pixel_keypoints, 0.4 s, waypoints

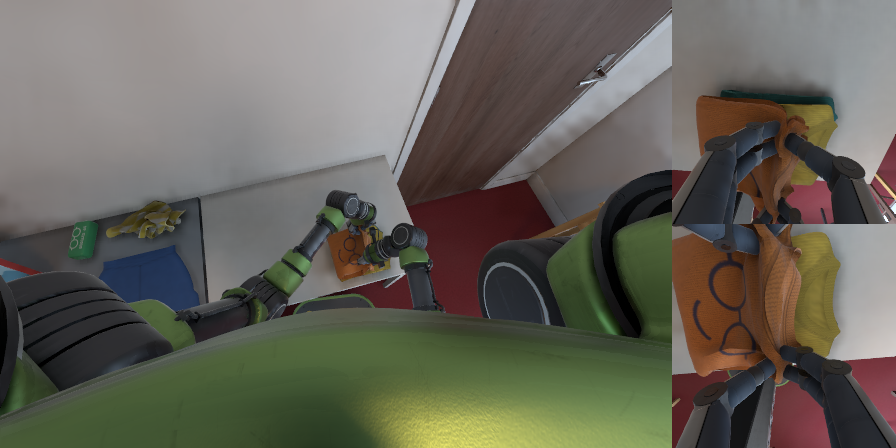R 127 127 898, -1 32 95, 97 -24 10, 1, tips 0 -15 143, 12 3 146, -12 4 145. L 91 17 941, 2 41 91, 97 -24 9, 1, tips 0 7 142, 12 -11 145, -12 -11 145. Base. Camera 990, 0 -37 -93

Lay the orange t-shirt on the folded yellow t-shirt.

R542543529536553526538552524t500528484i500475485m500477487 L529487527527507523525508525t500474483i500524488m500524488 B500500500
